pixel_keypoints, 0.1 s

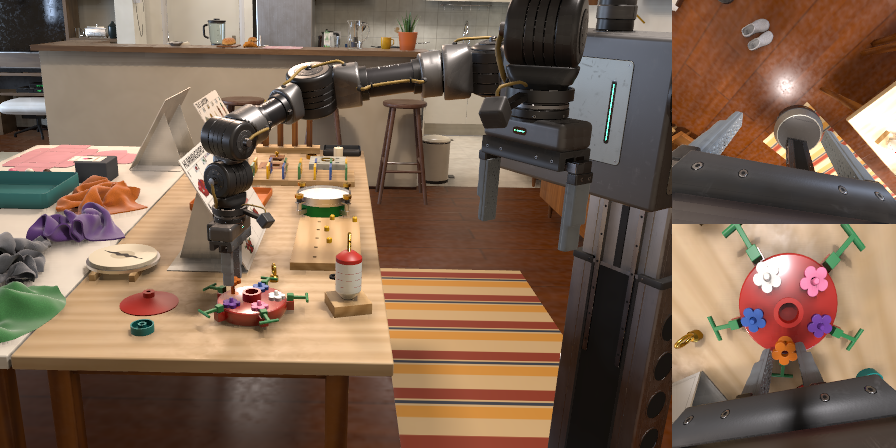R -212 107 1378, -1 95 31, -22 30 -93, 32. L 212 0 754, -2 95 31, -52 -27 81, 110. Base. Camera 597, 2 -95 -31

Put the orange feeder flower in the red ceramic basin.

R394495500398575490395580511 L698339500 B500500500
